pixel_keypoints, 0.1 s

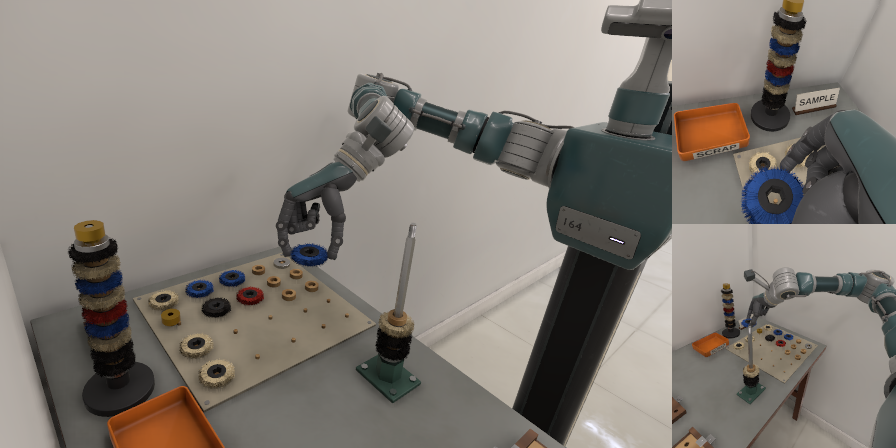R -43 38 643, -7 100 0, -100 -7 -2, 35, tips 15 10 124, 15 76 125, 6 44 65, -10 41 58, -21 40 52. Base. Camera 535, 8 -90 -43

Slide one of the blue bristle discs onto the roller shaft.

R499382469508506470480503470t500508500i501491499m500501498r500501499l500501499 B500500500
